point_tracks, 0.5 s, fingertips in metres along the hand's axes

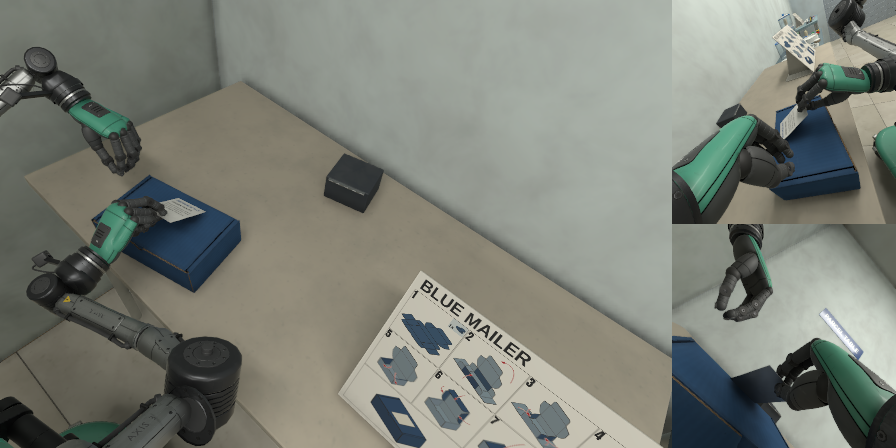R -357 -21 794, 53 -19 83, 18 -93 -33, 0, tips 15 41 124, 24 54 125, 5 51 125, -10 43 56, -22 42 51. L -457 -118 834, 1 82 57, -97 -13 20, 3, tips 15 -37 125, 21 -56 126, 4 -55 125, -12 -57 122, -28 -59 109. Base. Camera 775, 13 -63 -76
0: (94.3, 224.4, 0.695)
1: (156.0, 217.3, 0.798)
2: (156.3, 208.0, 0.791)
3 thumb: (0.015, 0.041, 0.124)
4 index: (0.024, 0.054, 0.125)
5 middle: (0.005, 0.051, 0.125)
6 ring: (-0.010, 0.043, 0.056)
7 little: (-0.022, 0.042, 0.051)
10: (96.3, 110.7, 0.765)
11: (112.0, 166.3, 0.836)
12: (121.6, 167.4, 0.831)
13 thumb: (0.015, -0.037, 0.125)
14 index: (0.021, -0.056, 0.126)
15 middle: (0.004, -0.055, 0.125)
16 ring: (-0.012, -0.057, 0.122)
17 little: (-0.028, -0.059, 0.109)
base: (0.000, 0.000, 0.000)

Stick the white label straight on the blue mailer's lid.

0: (96.7, 235.5, 0.711)
1: (156.1, 230.9, 0.816)
2: (156.9, 221.7, 0.810)
3 thumb: (0.015, 0.051, 0.120)
4 index: (0.022, 0.048, 0.123)
5 middle: (0.006, 0.045, 0.122)
7 little: (-0.022, 0.042, 0.052)
10: (96.3, 110.8, 0.765)
11: (112.1, 166.4, 0.836)
12: (121.4, 167.5, 0.832)
13 thumb: (0.015, -0.038, 0.125)
14 index: (0.021, -0.056, 0.125)
15 middle: (0.003, -0.056, 0.125)
17 little: (-0.027, -0.059, 0.109)
